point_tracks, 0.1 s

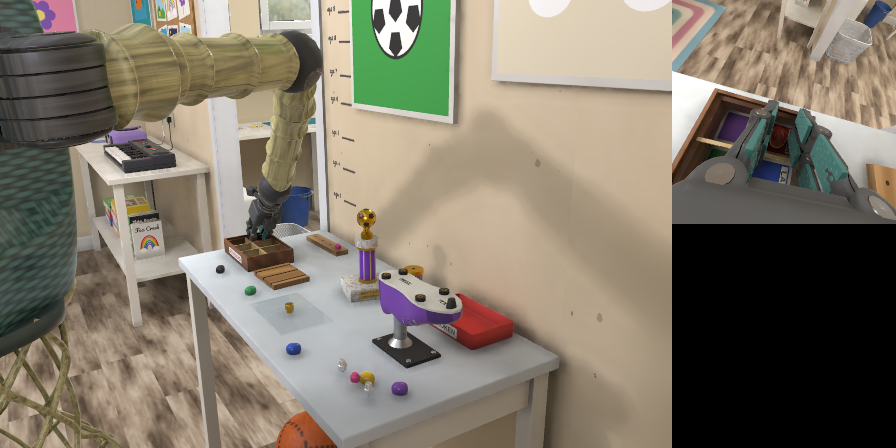R -228 26 1766, -30 53 79, 88 -17 44, 26. Base. Camera 1344, -3 -96 -29
0: (265.2, 209.5, 1.670)
1: (249.3, 233.4, 1.756)
2: (264.0, 230.7, 1.776)
base: (0.000, 0.000, 0.000)

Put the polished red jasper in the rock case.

0: (264.6, 202.9, 1.665)
1: (248.8, 227.2, 1.750)
2: (263.5, 224.5, 1.770)
